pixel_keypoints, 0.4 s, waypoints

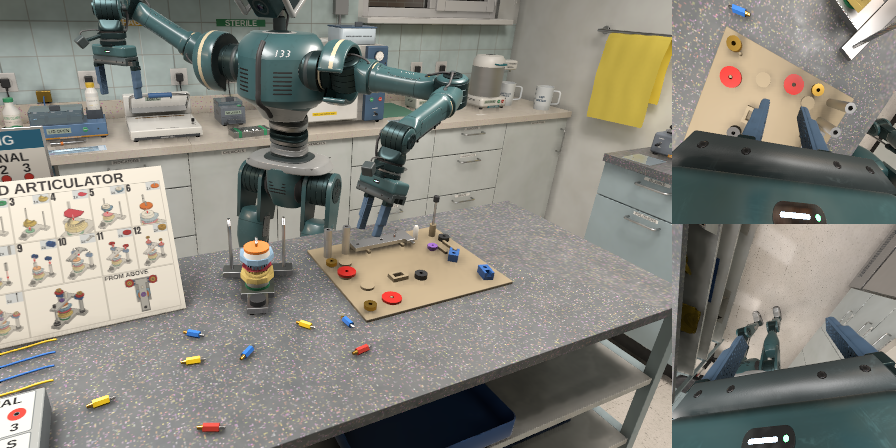R -585 -360 1323, -3 90 43, -92 -19 35, 110. L 76 8 1096, -28 94 21, -64 -35 69, 40. Base. Camera 600, 3 -90 -43

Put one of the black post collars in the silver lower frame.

R278232500304305500268298500 L597454532569523504593535513 B500500500
